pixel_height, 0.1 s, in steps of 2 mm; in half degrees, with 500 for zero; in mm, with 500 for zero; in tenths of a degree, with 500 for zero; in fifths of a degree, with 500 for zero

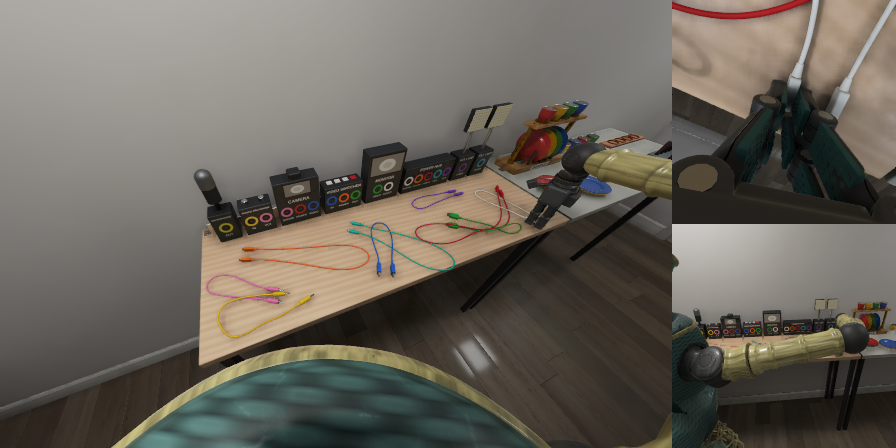R 696 550 550, 4 100 -6, 83 0 56, 8. Base. Head 5 46. Camera 1410, 0 72 70, 100 0 0

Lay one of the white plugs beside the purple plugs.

R536219431500502500492 B500500500
